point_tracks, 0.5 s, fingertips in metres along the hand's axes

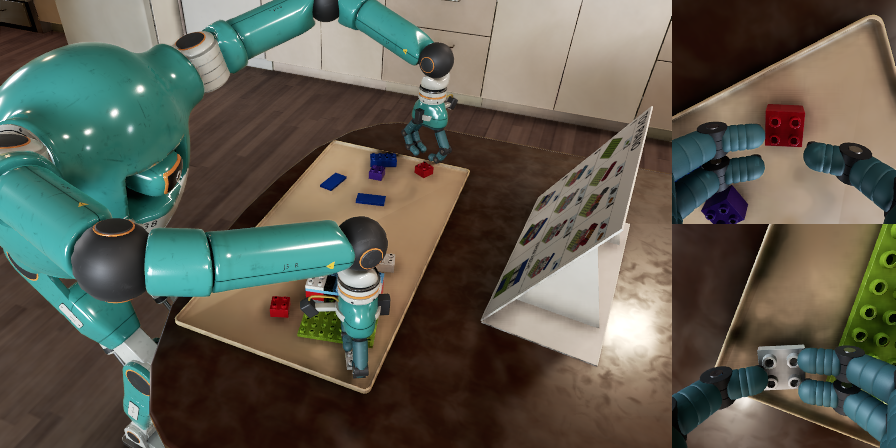R 32 211 868, 0 79 61, -8 -61 79, 19, tips 0 -19 129, 12 17 131, -12 17 131. L 210 -157 1291, 0 79 62, 60 49 -63, 24, tips 0 21 129, 12 -20 131, -12 -20 131. Base. Camera 722, 0 -79 -62
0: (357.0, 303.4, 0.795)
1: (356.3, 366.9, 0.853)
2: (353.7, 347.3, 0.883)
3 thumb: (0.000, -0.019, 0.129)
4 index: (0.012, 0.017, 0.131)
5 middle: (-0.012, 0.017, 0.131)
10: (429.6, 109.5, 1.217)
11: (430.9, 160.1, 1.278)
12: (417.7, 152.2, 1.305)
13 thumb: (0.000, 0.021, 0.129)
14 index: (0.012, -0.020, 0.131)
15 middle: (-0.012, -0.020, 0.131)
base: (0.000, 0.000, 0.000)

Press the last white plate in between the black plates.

0: (349.4, 244.1, 0.816)
1: (347.8, 306.5, 0.880)
2: (348.6, 295.9, 0.899)
3 thumb: (0.000, -0.016, 0.128)
4 index: (0.012, 0.014, 0.130)
5 middle: (-0.012, 0.014, 0.130)
10: (429.7, 109.3, 1.217)
11: (431.0, 159.9, 1.277)
12: (417.8, 152.1, 1.305)
